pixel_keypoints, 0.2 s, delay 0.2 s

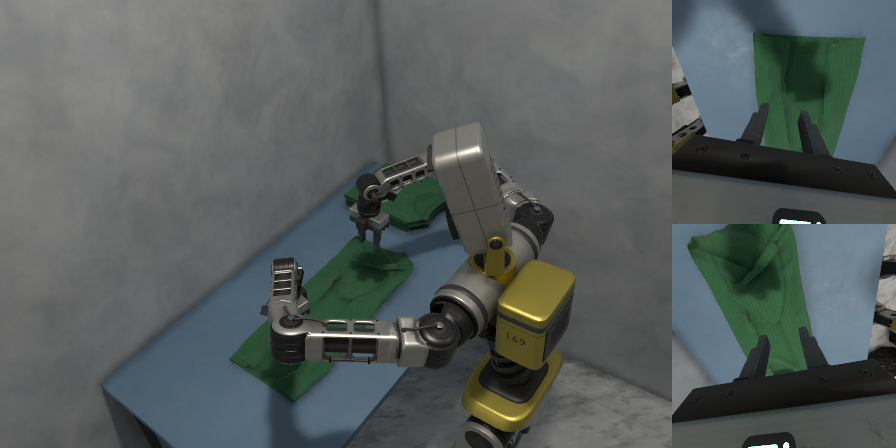R 101 52 1807, 5 74 67, 77 40 -50, 41. L -114 270 1639, 7 74 67, -63 -49 61, 42. Base. Camera 1404, -13 -78 -61

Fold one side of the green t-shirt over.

R532479500 L458608517459639518467663515 B500500500
